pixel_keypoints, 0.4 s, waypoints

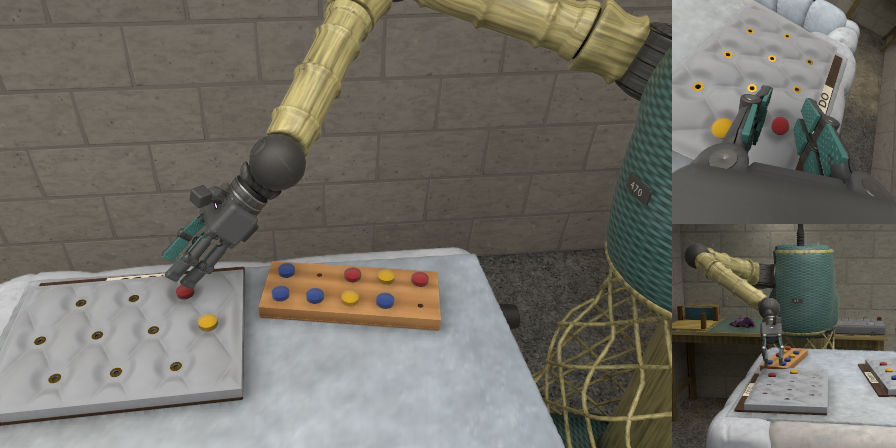R -249 65 890, -69 69 20, -33 -55 76, 41. Camera 681, 0 -80 -60

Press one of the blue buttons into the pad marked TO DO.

R444473475396567479391535476
